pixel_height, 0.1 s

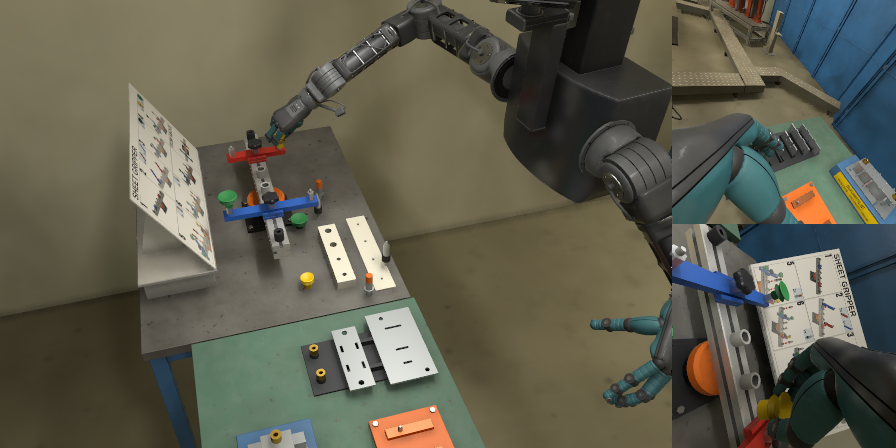R -186 980 1521, -40 85 36, -72 -4 -69, 26, tips 15 27 124, 24 66 125, 6 68 125, -10 42 56. L 393 799 597, -76 62 20, 5 -24 97, 96, tips 15 12 123, 21 -106 124, 4 -106 125, -13 -107 122. Base. Camera 1202, -2 65 76, 100 3 0

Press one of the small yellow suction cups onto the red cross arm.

R277128220500500500485t505539482i496480493m498480492r500500501 L604358403 B500500500
